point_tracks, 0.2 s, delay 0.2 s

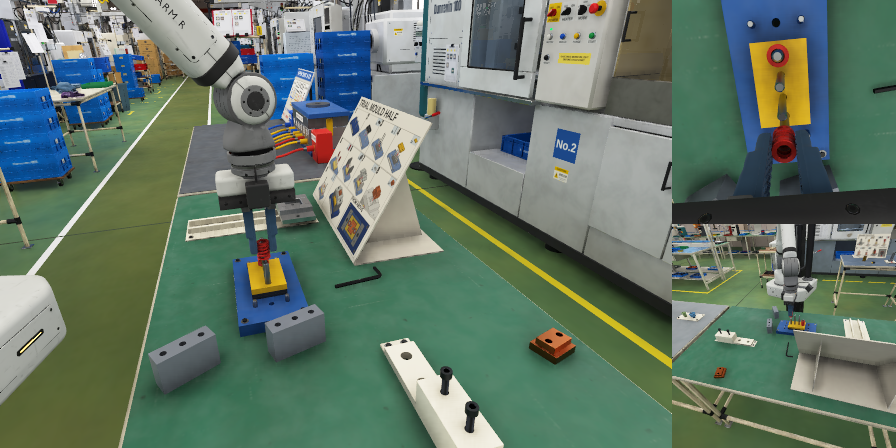R -116 31 663, 4 91 41, 96 -14 22, 19. Base. Camera 405, -4 -91 -40
0: (252.8, 170.1, 0.614)
1: (249.5, 244.6, 0.658)
2: (274.0, 240.9, 0.667)
base: (0.000, 0.000, 0.000)

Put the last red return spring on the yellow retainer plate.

0: (253.8, 173.6, 0.617)
1: (256.4, 246.7, 0.663)
2: (269.1, 244.8, 0.668)
